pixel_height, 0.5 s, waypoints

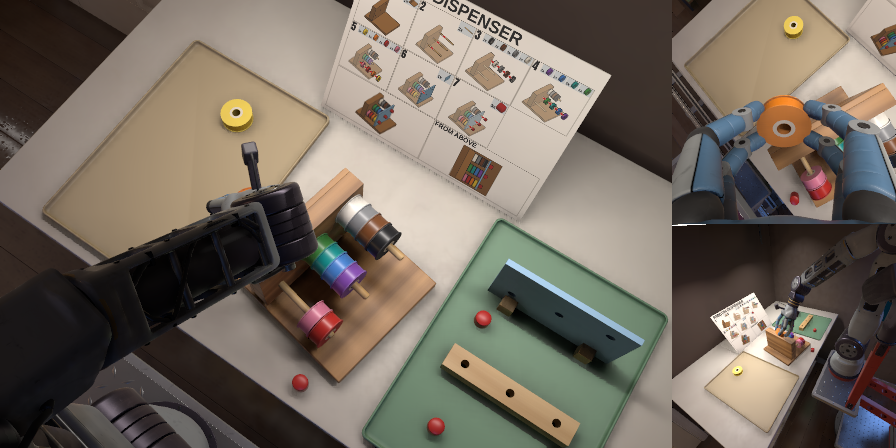R -123 886 377, -21 87 44, 96 10 27, 39, tips 19 -27 146, 18 28 146, -18 28 146, -18 -28 146. Base. Camera 1124, -1 93 37, 100 1 0

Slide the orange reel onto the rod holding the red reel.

R338270215545473506485t500513496i500480494m500481495r500519495
